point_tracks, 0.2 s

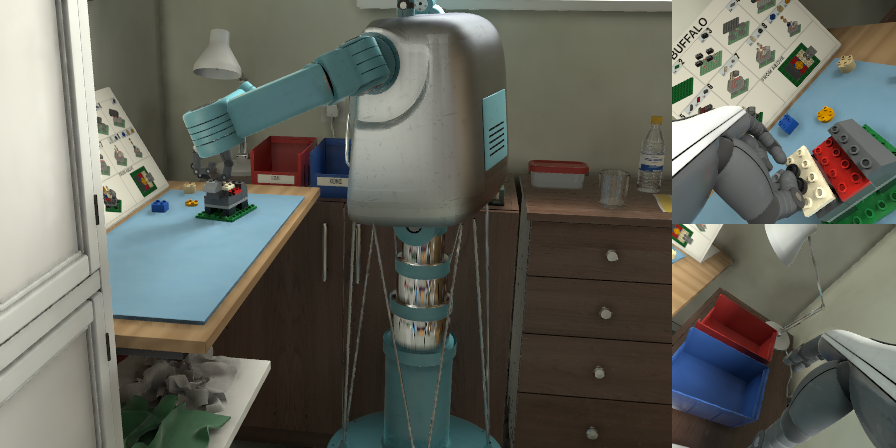R 133 -426 2313, 0 96 29, -90 -13 41, 96, tips 15 -12 123, 21 106 124, 4 106 125. L -283 -95 1885, -1 95 31, 95 11 -31, 4, tips 17 -33 106, 18 -60 107, 7 -43 72. Base. Camera 557, 0 -96 -29
0: (383.1, 27.9, 2.278)
1: (401.5, 72.8, 2.289)
2: (363.4, 70.5, 2.337)
3: (0.015, -0.012, 0.123)
4: (0.021, 0.106, 0.124)
5: (0.004, 0.106, 0.125)
10: (209.4, 130.1, 1.848)
11: (216.2, 182.2, 1.881)
12: (206.8, 181.2, 1.889)
13: (0.017, -0.033, 0.106)
14: (0.018, -0.060, 0.107)
15: (0.007, -0.043, 0.072)
base: (0.000, 0.000, 0.000)

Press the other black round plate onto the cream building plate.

10: (209.4, 127.0, 1.845)
11: (216.3, 179.2, 1.879)
12: (206.7, 178.2, 1.886)
15: (0.007, -0.043, 0.073)
